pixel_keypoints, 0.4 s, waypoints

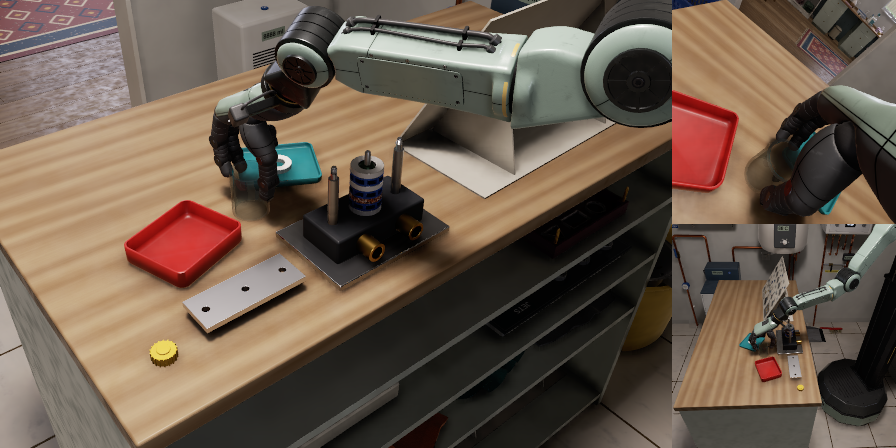R -121 -67 997, -2 79 62, -63 -49 60, 61, tips 19 16 149, 31 96 150, 8 96 150, -13 49 77. Camera 628, 2 -78 -62

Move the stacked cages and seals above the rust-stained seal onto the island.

R408306496428441498398404495t500500500i500500500m500501500r500500503
